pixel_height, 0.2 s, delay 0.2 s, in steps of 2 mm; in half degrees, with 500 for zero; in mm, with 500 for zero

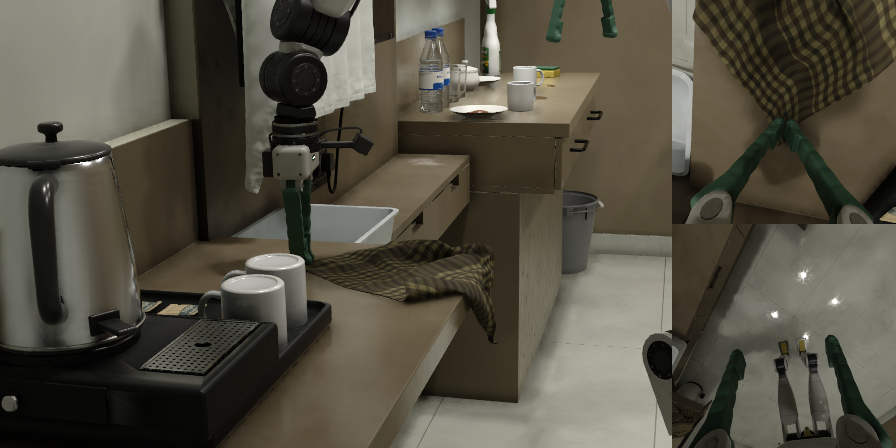R 469 172 2180, 0 100 0, 88 0 47, 124. L -63 416 1518, 0 100 0, -16 0 -99, 1. Camera 1182, -1 24 97, 100 3 0

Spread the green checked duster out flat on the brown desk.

R581033505 L298243392500500500502
